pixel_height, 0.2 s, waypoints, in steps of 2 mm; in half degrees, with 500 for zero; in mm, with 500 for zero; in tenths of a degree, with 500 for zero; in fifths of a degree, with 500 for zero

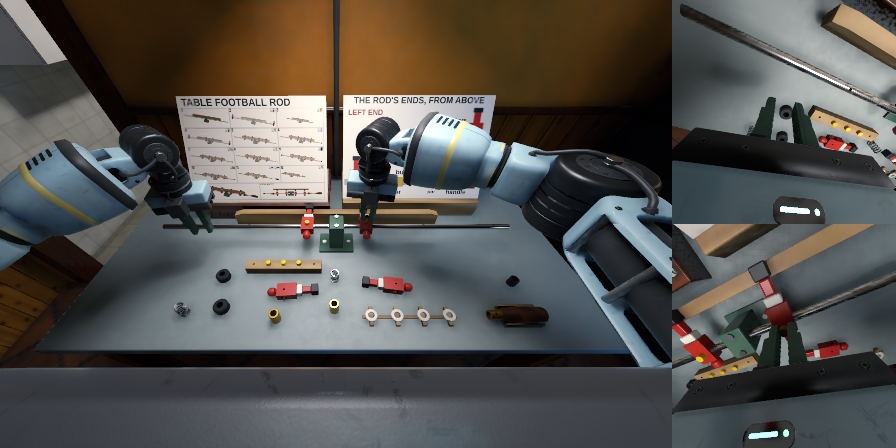R 83 412 426, 0 100 1, 98 0 -18, 11. L -330 404 374, 1 100 1, 98 -1 18, 24. Base. Head 0 46. Camera 1430, 0 72 69, 100 0 0

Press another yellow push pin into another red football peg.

R366216506500500500489 L201227513 B500500500
